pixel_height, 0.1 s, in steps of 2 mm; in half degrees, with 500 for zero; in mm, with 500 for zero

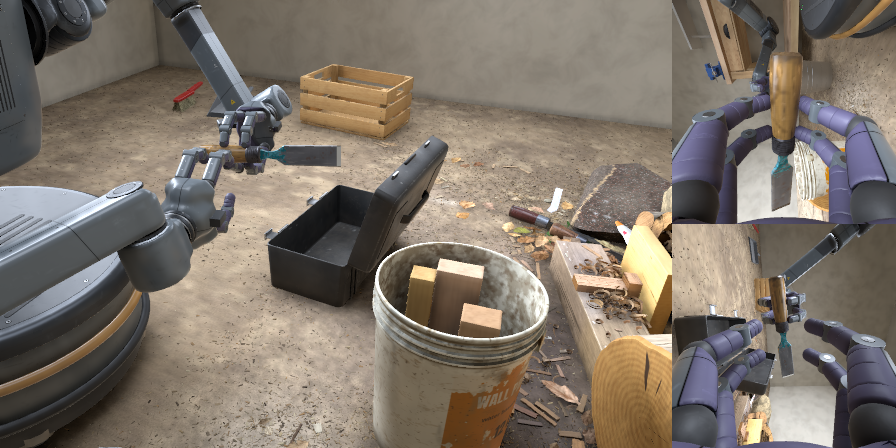R -193 417 921, 13 0 99, 0 -100 0, 52, tips 22 -36 176, 22 35 176, -22 35 176, -22 -36 176. L -180 427 1074, -17 8 -98, 9 99 7, 28, tips 22 24 174, 22 -23 174, -22 -23 173, -22 23 173. Camera 814, 2 47 88, 100 -4 0

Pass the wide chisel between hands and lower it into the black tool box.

R208188199500499500500t500500500i500500500m500500500r500500500 L247151190508511487485t500472487i500540479m500538481r500461480
